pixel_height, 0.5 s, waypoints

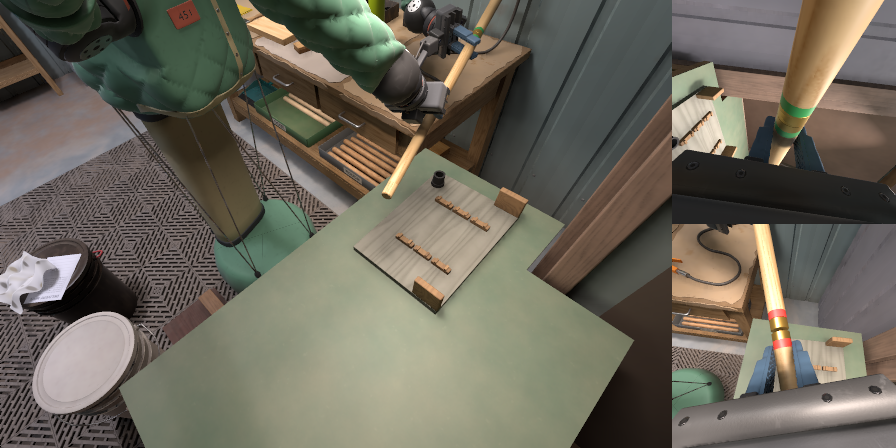R 168 452 628, 49 72 49, 83 -23 -50, 23. L 300 426 841, 50 6 -86, -7 -99 -11, 25. Camera 752, -7 80 60, 100 9 0

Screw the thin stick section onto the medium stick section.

R431112300517495536477 L471050320500501500475
